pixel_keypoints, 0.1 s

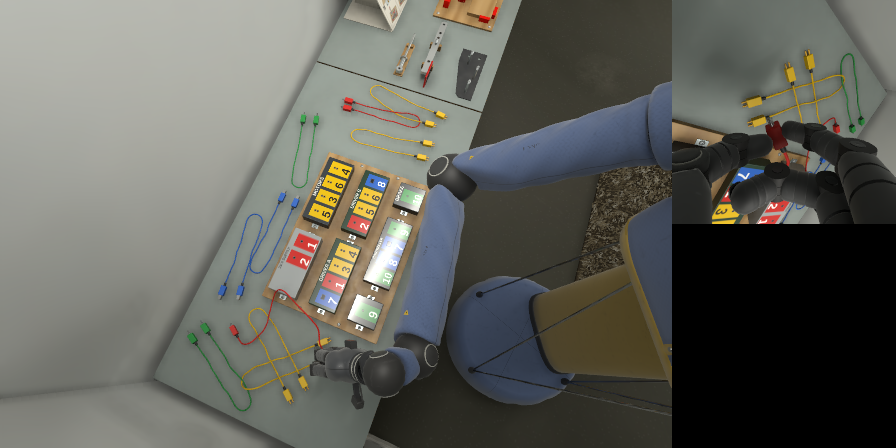R -23 320 954, -42 19 89, -91 -1 -42, 0, tips 0 -23 166, 15 6 174, -15 -26 118. Base. Camera 2005, -5 -32 -95

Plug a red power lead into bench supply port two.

R520727526504713526496714528t500505498i500492496m500501500 B500500500
